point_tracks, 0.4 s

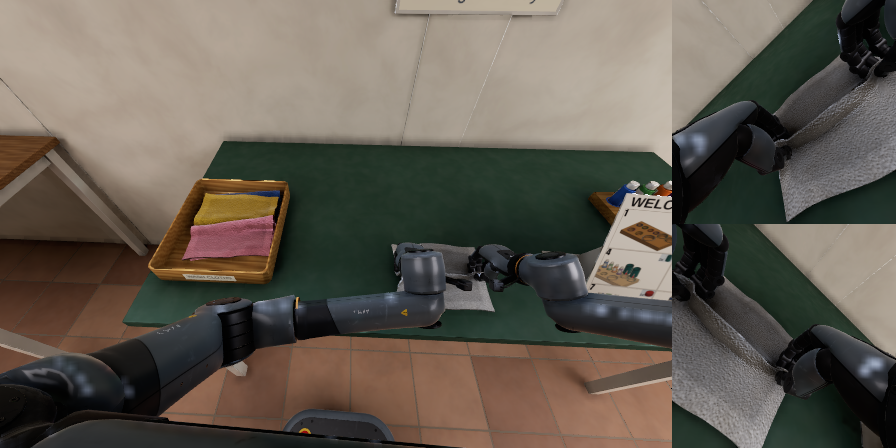R 367 131 688, 0 63 78, -7 -77 63, 2, tips 18 43 121, 25 62 124, 6 62 124, -13 57 121. L 189 129 690, 1 64 77, -15 76 -63, 0, tips 18 -45 120, 25 -61 124, 6 -61 124, -13 -57 121. Base. Head 4 50. Camera 630, 0 -64 -77
0: (498.9, 247.9, 0.595)
1: (478.4, 277.6, 0.681)
2: (474.9, 270.0, 0.695)
3: (0.018, 0.043, 0.121)
4: (0.025, 0.062, 0.124)
5: (0.006, 0.062, 0.124)
6: (-0.013, 0.057, 0.121)
10: (418.7, 246.0, 0.598)
11: (408.0, 276.0, 0.684)
12: (407.8, 269.2, 0.696)
13: (0.018, -0.045, 0.120)
14: (0.025, -0.061, 0.124)
15: (0.006, -0.061, 0.124)
16: (-0.013, -0.057, 0.121)
base: (0.000, 0.000, 0.000)
head: (0.072, 0.873)

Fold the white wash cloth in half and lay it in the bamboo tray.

0: (499.8, 247.1, 0.593)
1: (479.1, 276.8, 0.680)
2: (475.9, 269.9, 0.693)
3: (0.021, 0.066, 0.110)
4: (0.023, 0.043, 0.117)
5: (0.006, 0.051, 0.120)
6: (-0.014, 0.056, 0.121)
10: (418.9, 245.2, 0.596)
11: (408.1, 275.5, 0.682)
12: (407.8, 268.7, 0.694)
13: (0.021, -0.065, 0.110)
14: (0.024, -0.043, 0.117)
15: (0.006, -0.051, 0.120)
16: (-0.014, -0.057, 0.121)
head: (0.073, 0.873)
